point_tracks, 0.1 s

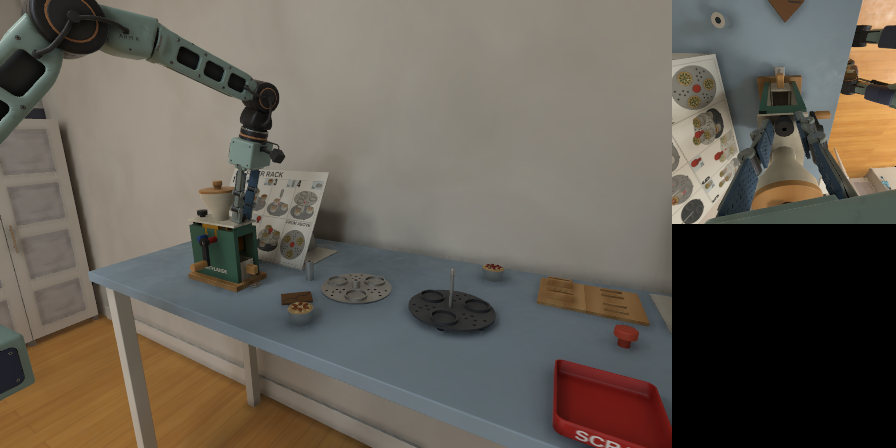R -233 -29 872, -22 92 32, -30 25 -92, 34. Base. Camera 373, -2 -97 -25
0: (248.6, 164.8, 0.833)
1: (247.5, 209.3, 0.897)
2: (235.6, 213.9, 0.847)
base: (0.000, 0.000, 0.000)

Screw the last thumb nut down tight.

0: (250.9, 164.3, 0.851)
1: (242.8, 209.2, 0.901)
2: (241.3, 213.8, 0.849)
